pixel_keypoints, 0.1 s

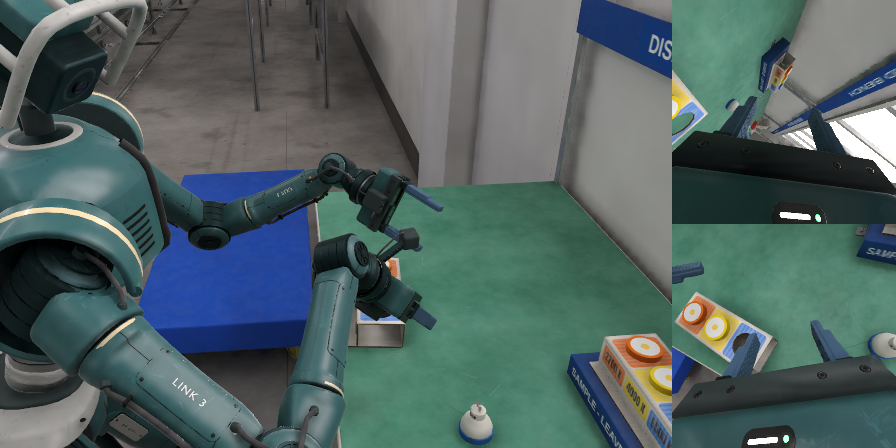R 119 137 973, 54 43 72, 62 37 -69, 72. L 160 4 1081, 75 51 -42, 40 -86 -33, 72. Base. Camera 704, -2 -87 -49

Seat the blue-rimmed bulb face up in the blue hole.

R545618455567638457606685449 L537459491599480490570544479 B500500500
